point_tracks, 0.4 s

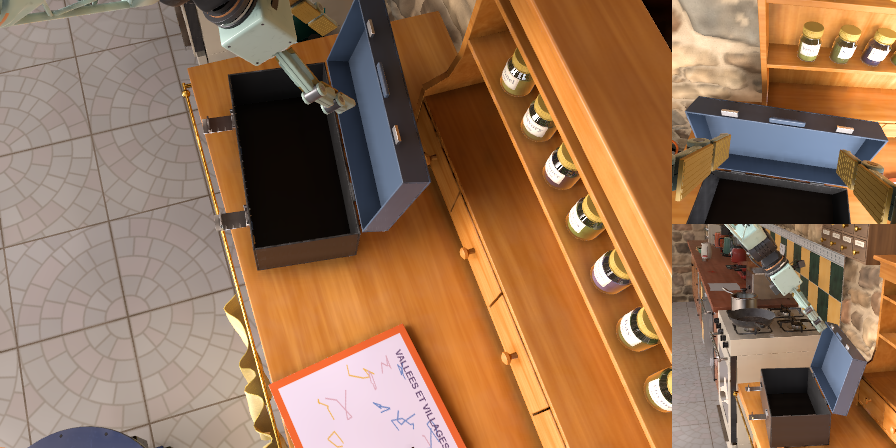R -2 -265 1153, 57 20 80, 19 91 -37, 145. Camera 1358, 4 -38 -92
0: (288.5, 33.7, 1.058)
1: (324.5, 23.8, 1.183)
2: (343.1, 106.0, 1.123)

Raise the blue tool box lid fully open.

0: (244.1, 29.0, 1.031)
1: (284.2, 13.3, 1.164)
2: (303.2, 112.7, 1.091)
